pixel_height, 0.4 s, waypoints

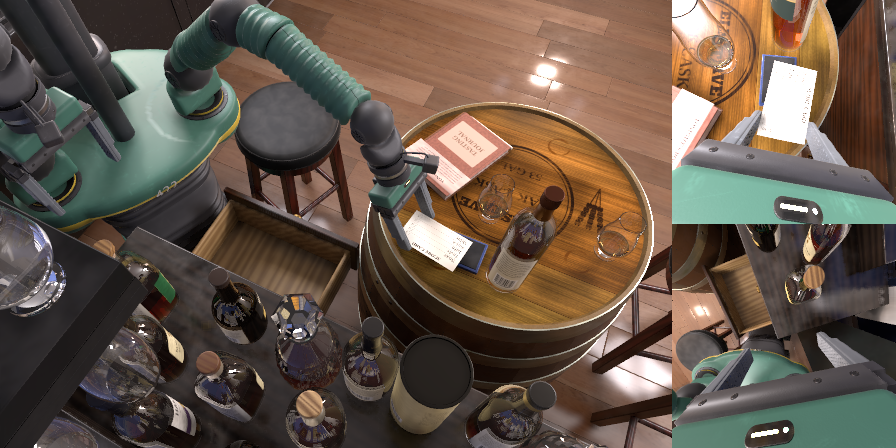R -421 626 456, 0 100 0, -53 0 -84, 110. L 126 855 487, 35 91 -24, -60 1 -80, 76. Base. Camera 1172, -3 86 50, 100 4 0

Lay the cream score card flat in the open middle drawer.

R083178547500500500500 L355218312505557502498 B500500500
